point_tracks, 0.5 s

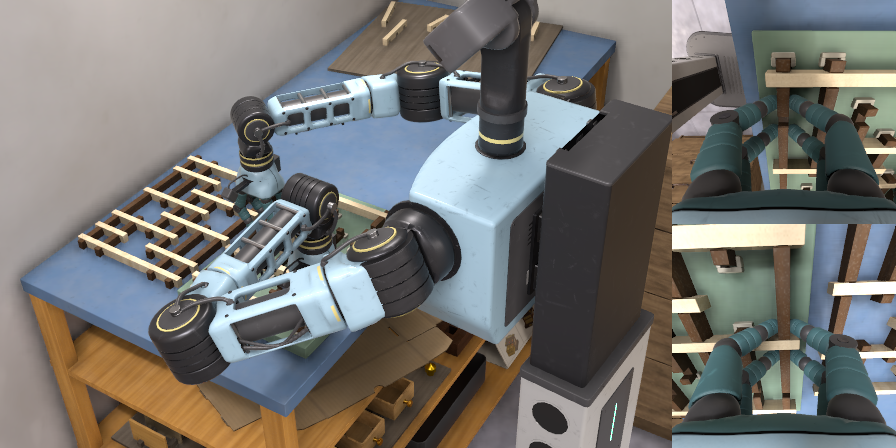R -132 0 1798, 5 80 60, -81 -32 49, 7, tips 19 -11 130, 19 12 130, -19 12 130, -19 -11 131. L -27 137 1605, 5 79 61, -82 -32 48, 7, tips 19 11 131, 19 -12 130, -19 -12 131, -19 11 130. Base. Camera 1911, -6 -80 -60
0: (257.3, 168.9, 1.726)
1: (269.3, 225.3, 1.791)
2: (258.2, 220.6, 1.804)
3: (0.019, -0.011, 0.130)
4: (0.019, 0.012, 0.130)
5: (-0.019, 0.012, 0.130)
6: (-0.019, -0.011, 0.131)
10: (313.5, 249.7, 1.532)
11: (311.9, 303.2, 1.612)
12: (324.9, 309.0, 1.599)
13: (0.019, 0.011, 0.131)
14: (0.019, -0.012, 0.130)
15: (-0.019, -0.012, 0.131)
16: (-0.019, 0.011, 0.130)
base: (0.000, 0.000, 0.000)

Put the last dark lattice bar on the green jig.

0: (257.1, 168.5, 1.725)
1: (271.6, 225.9, 1.787)
2: (255.8, 219.4, 1.806)
3: (0.019, -0.017, 0.130)
4: (0.019, 0.017, 0.130)
5: (-0.019, 0.017, 0.130)
6: (-0.019, -0.017, 0.131)
10: (313.2, 249.7, 1.532)
11: (309.1, 302.1, 1.614)
12: (327.3, 310.2, 1.596)
13: (0.019, 0.017, 0.131)
14: (0.019, -0.017, 0.131)
15: (-0.019, -0.016, 0.131)
16: (-0.019, 0.017, 0.130)
